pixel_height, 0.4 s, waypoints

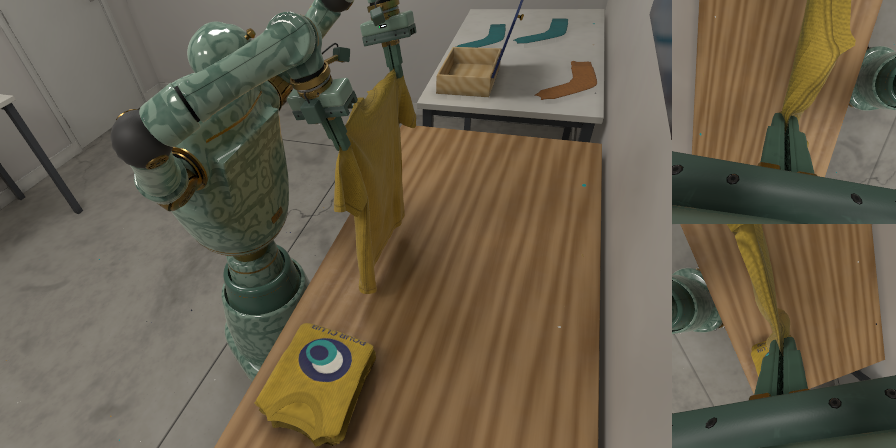R -47 452 732, 25 97 3, 87 -21 -44, 2. L 83 449 1002, 14 96 -25, -89 23 40, 2. Base. Camera 947, -9 66 74, 99 13 0

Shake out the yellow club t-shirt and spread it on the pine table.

R334139494502520502498 L409073498505517489498 B500500500
